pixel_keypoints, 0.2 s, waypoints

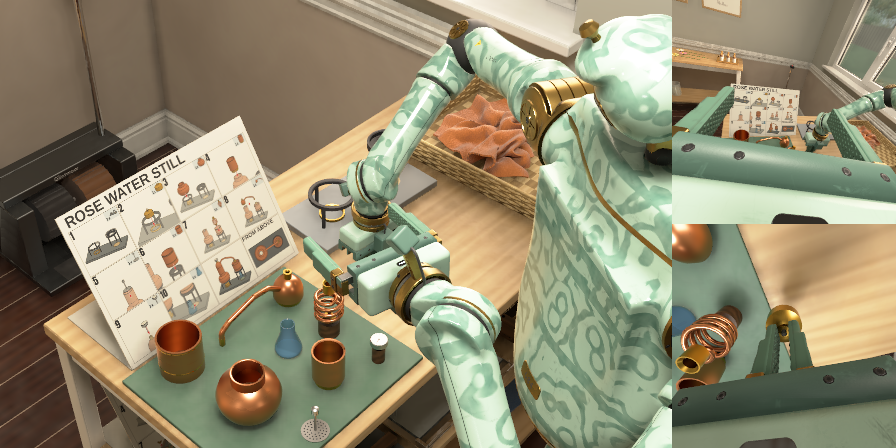R 60 84 1780, -1 75 66, 74 -44 51, 13. L 23 9 1190, -51 -50 70, 86 -34 38, 110. Base. Camera 1319, 0 -76 -65

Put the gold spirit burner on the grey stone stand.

R528460517522538518530531514 L574589500 B500500500
